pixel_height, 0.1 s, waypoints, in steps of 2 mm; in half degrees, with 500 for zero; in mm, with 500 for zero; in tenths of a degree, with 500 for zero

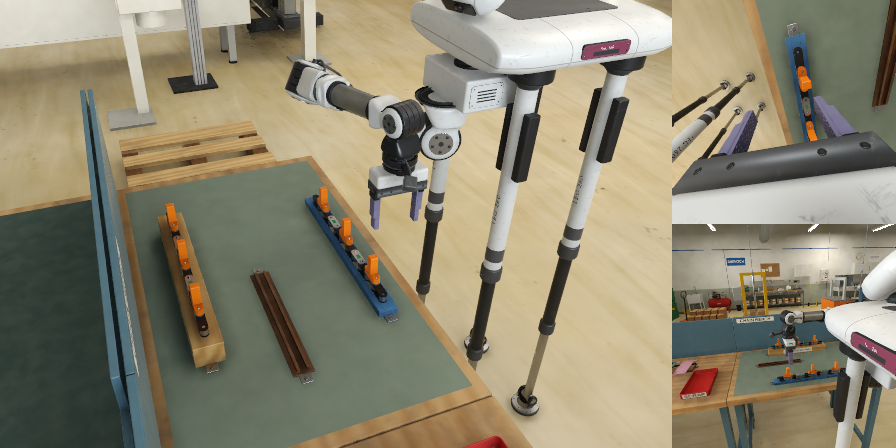R 128 695 1029, -1 100 -1, -93 -1 -37, 80. Base. Camera 1738, 0 57 82, 100 -1 0

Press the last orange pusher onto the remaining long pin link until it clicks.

R396215524501500499500 B500500500
